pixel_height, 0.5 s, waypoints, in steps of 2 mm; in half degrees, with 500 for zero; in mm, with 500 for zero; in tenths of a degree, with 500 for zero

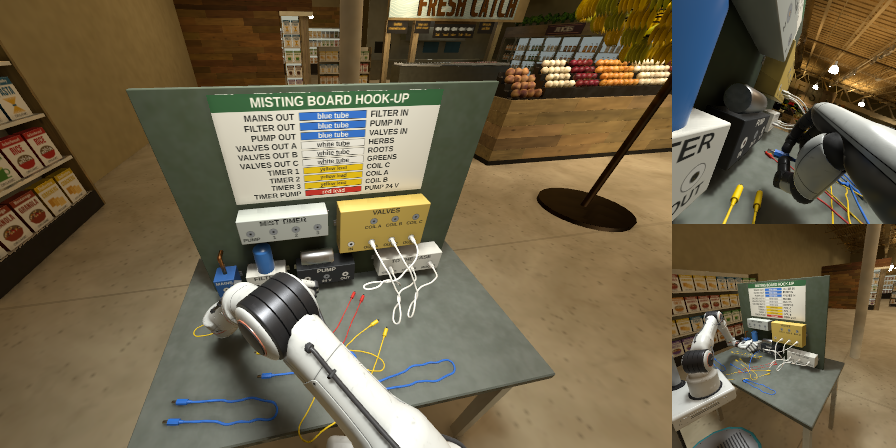R -86 721 546, 53 73 43, 76 -64 13, 0, tips 24 54 154, 26 81 156, 9 64 89, -14 61 79, -32 60 72. Base. Camera 1584, 0 59 81, 100 0 0

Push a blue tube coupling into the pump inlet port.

R310293430501498500501t504516491i503485491m500501499r500500499l500500499 B500500500
